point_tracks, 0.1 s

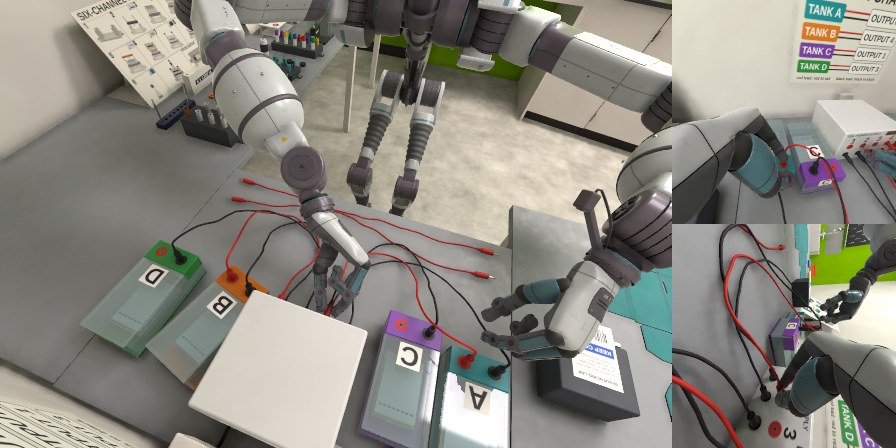R -12 151 590, -30 95 -1, 94 30 -17, 0, tips 21 45 153, 24 73 155, 9 55 79. L 255 165 510, -59 37 72, 26 -76 60, 5, tips 21 -40 153, 24 -76 155, 8 -54 93. Base. Camera 632, 4 -62 -78
0: (347.9, 242.6, 0.591)
1: (323.6, 302.0, 0.591)
2: (333.6, 305.6, 0.588)
3: (0.021, 0.045, 0.153)
4: (0.024, 0.073, 0.155)
5: (0.009, 0.055, 0.079)
10: (577.1, 312.5, 0.423)
11: (492.1, 317.4, 0.517)
12: (492.7, 332.3, 0.502)
13: (0.021, -0.040, 0.153)
14: (0.024, -0.076, 0.155)
15: (0.008, -0.054, 0.093)
base: (0.000, 0.000, 0.000)

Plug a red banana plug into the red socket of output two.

0: (347.7, 243.2, 0.590)
1: (323.3, 302.6, 0.591)
2: (333.4, 306.2, 0.588)
3: (0.022, 0.051, 0.151)
4: (0.025, 0.066, 0.153)
10: (577.3, 312.5, 0.423)
11: (492.2, 317.3, 0.517)
12: (492.9, 332.4, 0.502)
14: (0.024, -0.077, 0.155)
